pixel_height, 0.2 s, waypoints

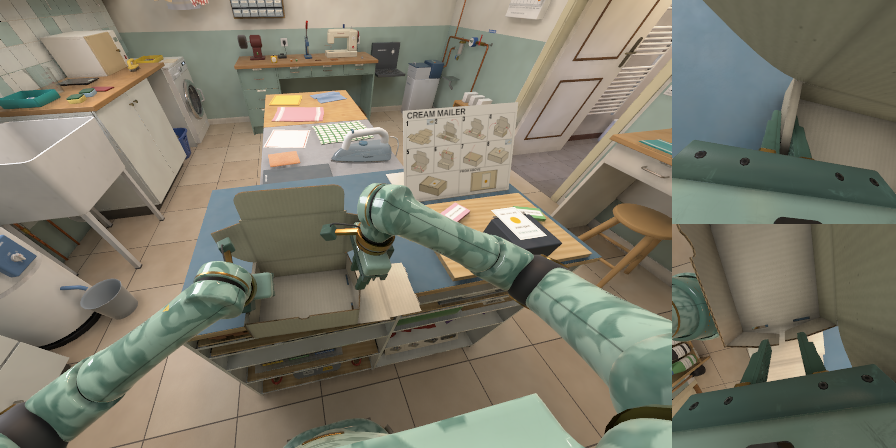R 50 448 275, -15 99 1, -17 -4 98, 38. L -190 490 270, -8 86 50, 99 0 15, 10. Base. Head -12 46. Camera 526, 0 71 70, 100 0 0

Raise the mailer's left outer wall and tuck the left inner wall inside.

R357277068497500499499 L257290015498497501496 B500500500 E504501
